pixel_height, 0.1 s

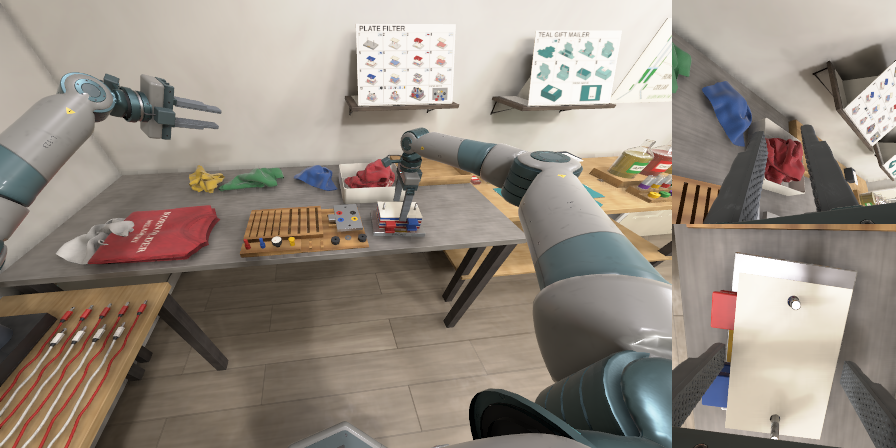R 247 521 694, 0 100 0, 2 0 100, 114. L -354 195 693, 52 35 78, 44 -89 11, 34. Base. Head -18 41. Camera 611, 0 66 75, 100 0 0

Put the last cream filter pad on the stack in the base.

R399206091500500500500 L213117415 B500500500
